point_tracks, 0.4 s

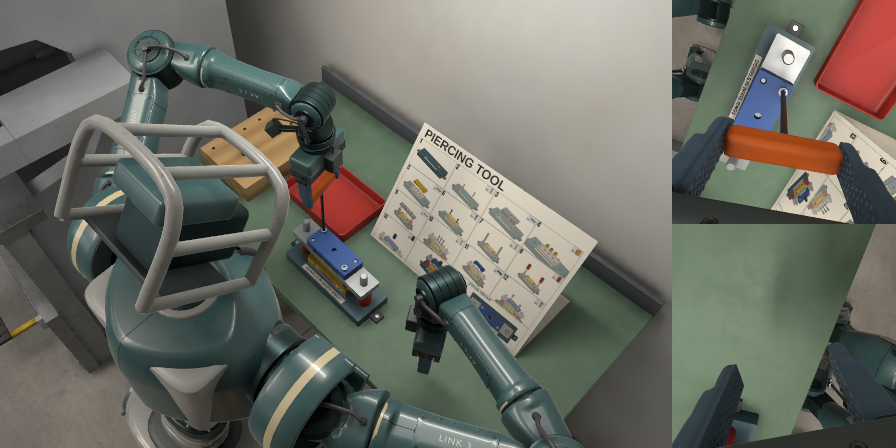R 166 224 1087, 3 60 80, -31 77 -56, 66. L -29 -72 1174, 4 60 80, 56 -68 48, 79. Base. Camera 1160, -2 -60 -80
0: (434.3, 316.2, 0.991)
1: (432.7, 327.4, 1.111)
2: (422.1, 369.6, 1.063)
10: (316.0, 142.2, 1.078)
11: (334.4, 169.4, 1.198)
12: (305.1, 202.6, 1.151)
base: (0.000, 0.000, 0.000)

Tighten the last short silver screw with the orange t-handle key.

0: (434.3, 316.1, 0.991)
1: (432.7, 327.3, 1.111)
2: (422.1, 369.6, 1.063)
10: (316.0, 142.2, 1.078)
11: (337.9, 174.1, 1.190)
12: (301.7, 197.5, 1.159)
